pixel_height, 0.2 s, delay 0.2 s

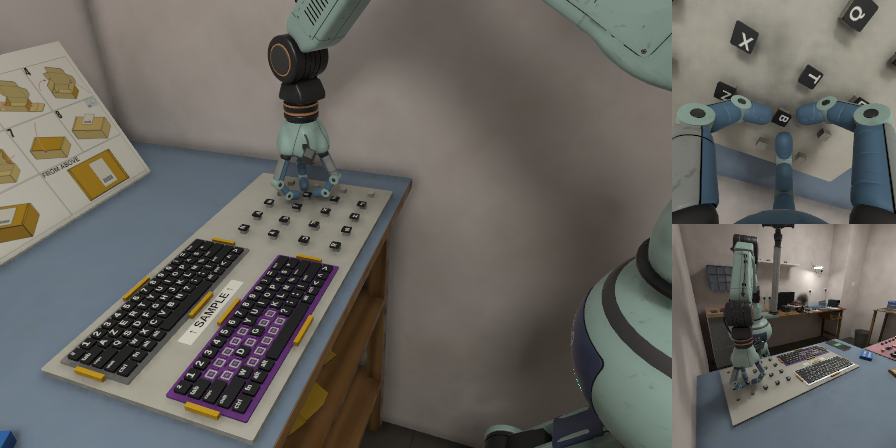R -66 419 796, -1 100 0, -94 -1 34, 26, tips 0 -21 132, 18 11 133, -18 11 133. Base. Camera 435, -1 52 85, 100 2 0

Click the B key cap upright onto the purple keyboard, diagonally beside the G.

R305194016500500500485t500508500i494495500m507496500
